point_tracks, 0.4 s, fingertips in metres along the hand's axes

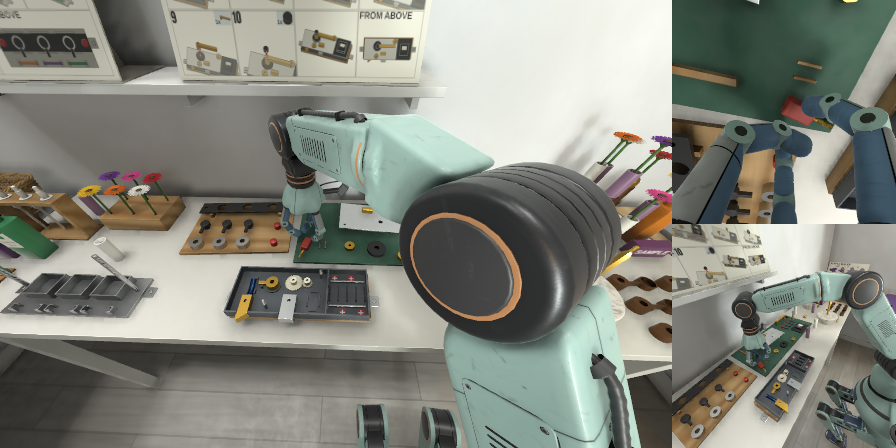R -71 16 574, 0 71 71, -31 67 -67, 30, tips 0 16 121, 22 13 146, -23 13 147. Base. Head 3 45. Camera 468, 0 -70 -71
0: (302.2, 191.4, 0.489)
1: (311.0, 222.7, 0.591)
2: (303.3, 236.1, 0.557)
3 thumb: (0.000, 0.016, 0.121)
4 index: (0.022, 0.013, 0.146)
5 middle: (-0.023, 0.013, 0.147)
base: (0.000, 0.000, 0.000)
head: (0.046, 0.791)

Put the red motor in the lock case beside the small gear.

0: (302.0, 194.8, 0.493)
1: (310.4, 224.8, 0.596)
2: (302.6, 238.6, 0.562)
3 thumb: (0.000, 0.017, 0.118)
4 index: (0.023, 0.013, 0.146)
